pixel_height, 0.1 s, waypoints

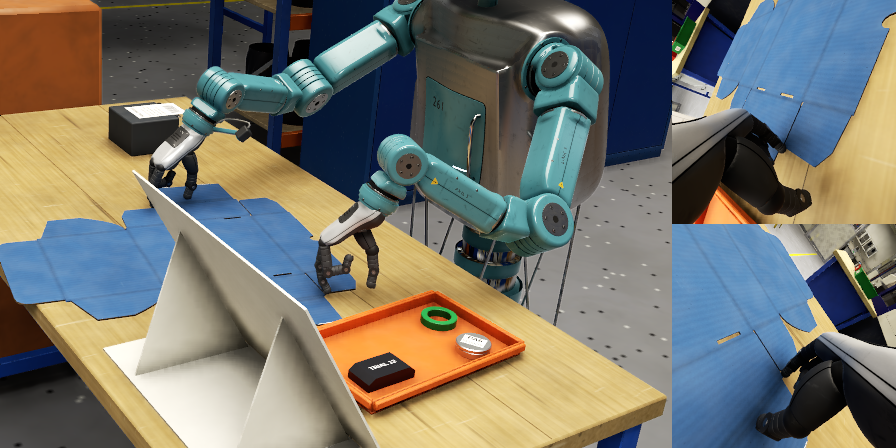R -241 748 1777, -3 99 15, -79 7 -62, 36, tips 16 12 124, 15 83 126, 6 44 74. L 90 743 1472, 21 97 -13, 98 -20 7, 36, tips 15 -12 124, 15 -84 125, 6 -44 74. Base. Camera 765, 4 40 92, 100 -9 0

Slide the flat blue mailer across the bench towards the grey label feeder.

R176193016501500501499t500500500i500499500m500500499 L354277020502500499501t500500500i501499500m500500498 B500500500
